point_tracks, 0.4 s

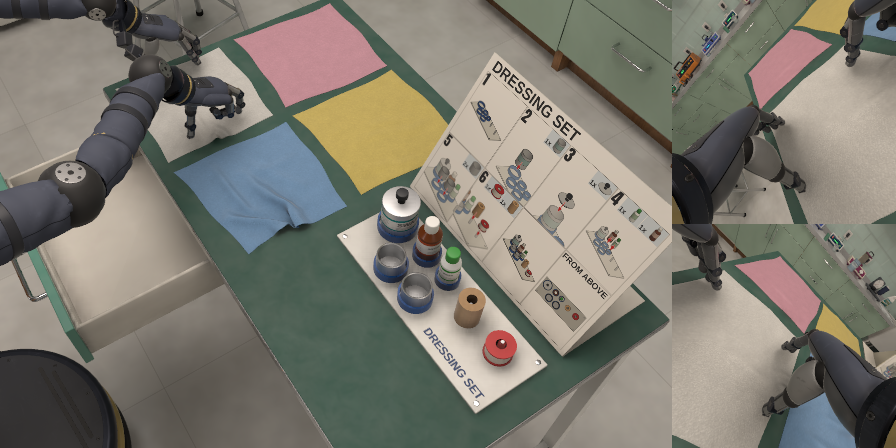R -247 -211 1430, 2 57 82, 76 -54 35, 93, tips 15 -8 124, 23 97 127, 6 102 125, -10 40 66, -22 39 59. L -350 -339 1521, 2 57 82, -90 36 -23, 94, tips 15 8 124, 21 -100 126, 4 -102 126, -13 -102 122, -28 -99 105. Base. Camera 1895, 0 -58 -82
0: (202.3, 74.1, 1.331)
1: (189.2, 132.0, 1.410)
2: (235.3, 104.6, 1.450)
3: (0.015, -0.008, 0.124)
4: (0.023, 0.097, 0.127)
5: (0.006, 0.102, 0.125)
6: (-0.010, 0.040, 0.066)
7: (-0.022, 0.039, 0.059)
10: (159.4, 19.6, 1.422)
11: (145.9, 73.0, 1.508)
12: (196.9, 56.4, 1.534)
13: (0.015, 0.008, 0.124)
14: (0.021, -0.100, 0.126)
15: (0.004, -0.102, 0.126)
16: (-0.013, -0.102, 0.122)
17: (-0.028, -0.099, 0.105)
base: (0.000, 0.000, 0.000)

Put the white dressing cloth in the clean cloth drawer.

0: (202.8, 75.2, 1.334)
1: (189.7, 132.9, 1.413)
2: (235.7, 105.5, 1.453)
3: (0.016, -0.009, 0.124)
4: (0.023, 0.101, 0.125)
10: (159.8, 21.0, 1.426)
11: (146.4, 74.3, 1.511)
12: (197.2, 57.7, 1.538)
13: (0.014, 0.009, 0.124)
14: (0.021, -0.102, 0.126)
